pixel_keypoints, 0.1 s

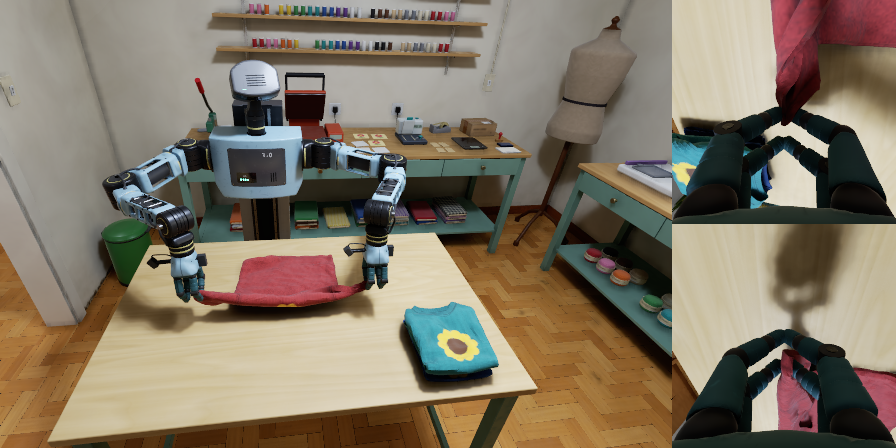R -386 195 975, 4 91 41, -13 -40 91, 0, tips 19 -4 131, 19 5 132, -19 8 130, -19 -7 130. L 109 175 1038, -2 93 37, -14 -36 92, 0, tips 19 9 128, 19 -6 128, -19 -5 128, -19 5 128. Base. Camera 788, 4 -85 -53

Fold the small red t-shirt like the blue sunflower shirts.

R348577487356638486358632486t500527481i500459466m500464473r500536473 L541561485538613487539619486t500479488i500531477m500530478r500470478 B500500500
